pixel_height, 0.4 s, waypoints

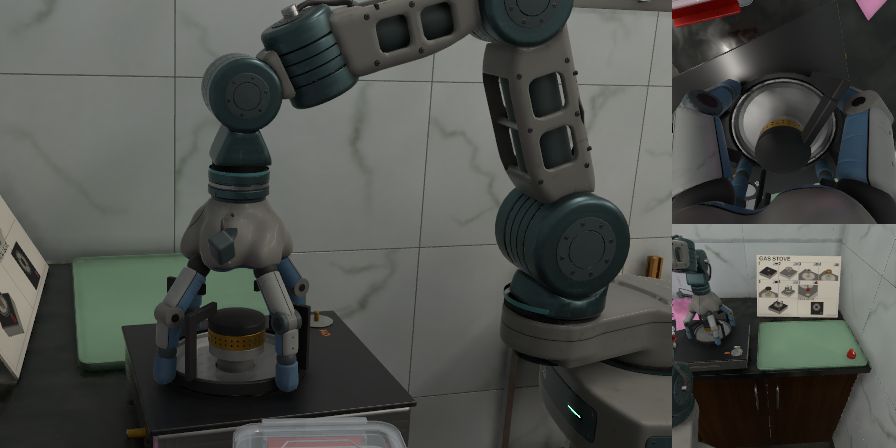R -86 358 841, 0 100 0, -68 0 74, 145, tips 0 -83 157, 82 0 158, 0 81 158, -82 0 158. Base. Camera 453, 1 26 97, 100 -5 0

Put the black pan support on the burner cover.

R234351089500500500485t500530502i458505501m500457500r543505501 B500500500
